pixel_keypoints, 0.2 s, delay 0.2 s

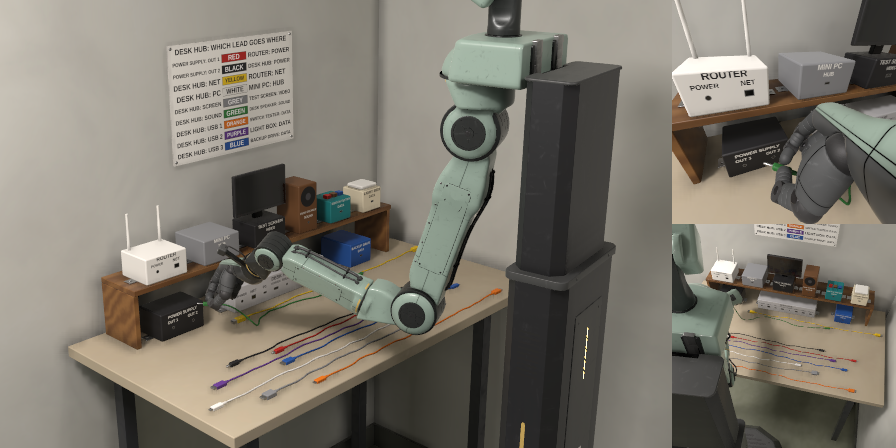R -301 191 2225, -56 80 22, -16 -36 92, 0, tips 22 42 129, 25 66 132, 8 54 75, -14 52 68. Base. Camera 1760, 0 -95 -32

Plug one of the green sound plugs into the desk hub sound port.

R427551520401608528403603528t506524485i504479484m500500500r500499500
